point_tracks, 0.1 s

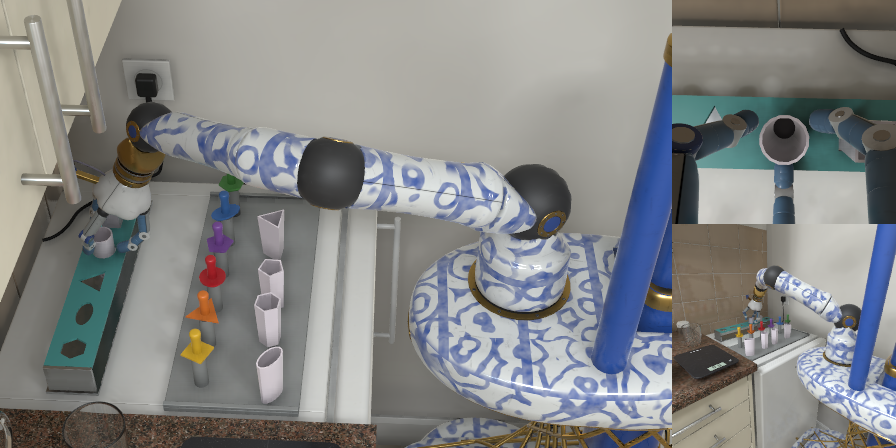R -378 23 1686, -42 66 62, 48 -42 77, 49, tips 0 -32 147, 29 16 147, -28 16 147. Base. Camera 2091, 0 -74 -68
0: (124.2, 186.9, 1.612)
1: (88.1, 246.5, 1.660)
2: (116.0, 228.2, 1.713)
3: (0.000, -0.032, 0.147)
4: (0.029, 0.016, 0.147)
5: (-0.028, 0.016, 0.147)
base: (0.000, 0.000, 0.000)

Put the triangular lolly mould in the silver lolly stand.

0: (123.8, 185.1, 1.609)
1: (87.6, 244.9, 1.657)
2: (115.5, 226.6, 1.710)
3: (0.000, -0.033, 0.147)
